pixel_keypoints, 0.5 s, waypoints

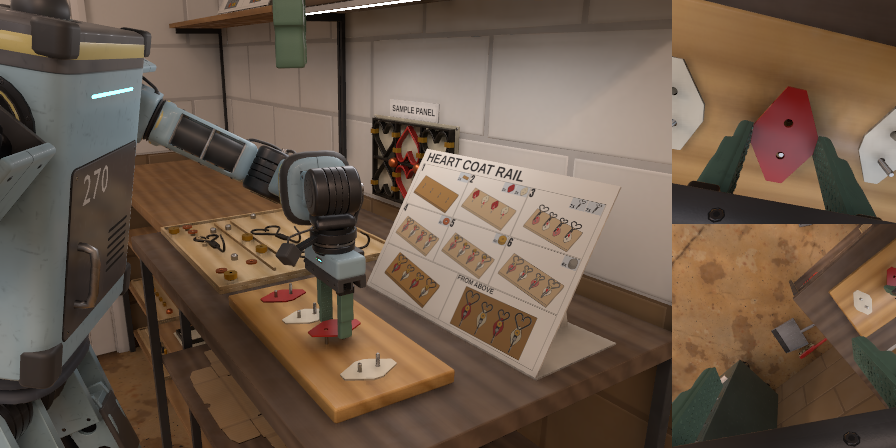R -36 -143 477, 2 96 29, -4 -29 96, 110. L -1 151 894, 2 96 29, -47 -25 85, 52. Base. Camera 457, -2 -96 -29

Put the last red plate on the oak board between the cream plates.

R450083501453241500459241500 L497542503490639498507662508 B499500500
